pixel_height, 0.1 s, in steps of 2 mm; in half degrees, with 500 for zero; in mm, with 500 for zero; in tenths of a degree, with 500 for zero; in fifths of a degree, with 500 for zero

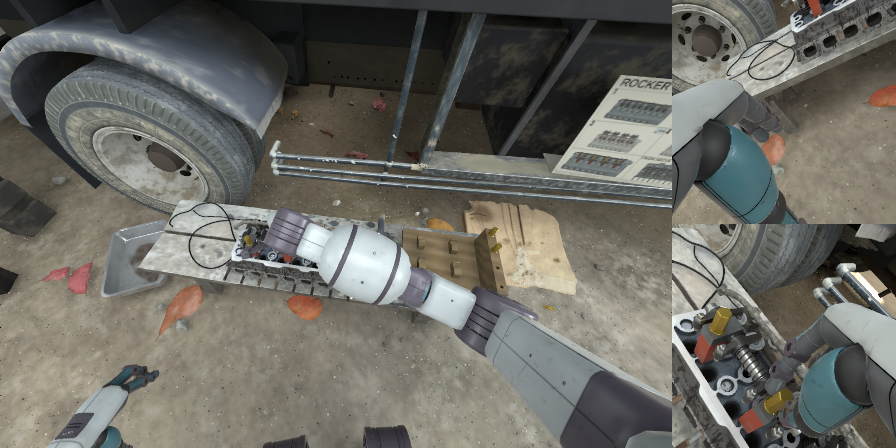R -153 669 394, 1 100 0, -33 0 95, 0, tips 10 47 152, 36 68 154, 9 56 87. L -431 696 -18, 0 100 0, 10 0 -100, 119, tips 21 13 152, 30 -130 154, 6 -130 154. Base. Head -6 55. Camera 1189, 0 82 57, 100 0 0

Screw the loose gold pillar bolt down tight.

R284242260t509506499i496493498m500500499 B500500500
